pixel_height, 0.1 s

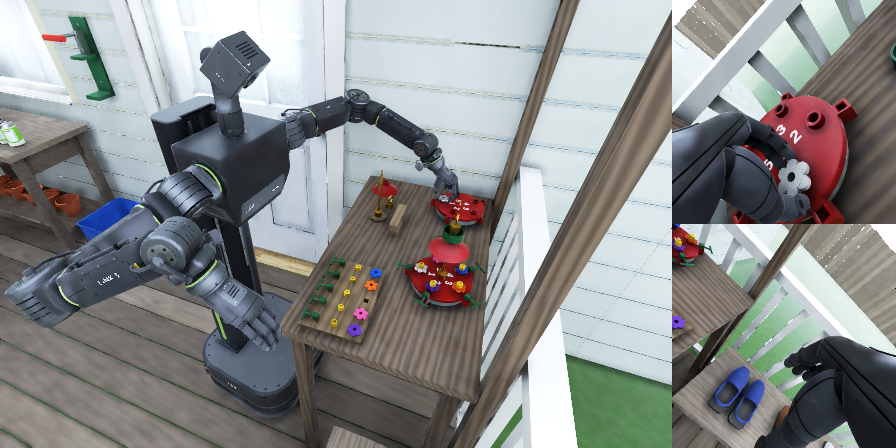R -149 525 369, 0 100 0, 95 0 -33, 81, tips 13 -10 103, 18 89 104, 3 90 105, -11 90 102, -24 88 86. L 392 712 1053, 3 100 -2, -87 3 49, 34, tips 13 -16 104, 20 -62 106, 6 -61 106, -8 -33 52, -18 -33 46. Base. Camera 774, 0 62 78, 100 0 0

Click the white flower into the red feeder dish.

R251326249500500500500t500500500i500500500r500500500 L443196062500500500504t500501500i499497500m500497500r500500500l500500500 B500500500
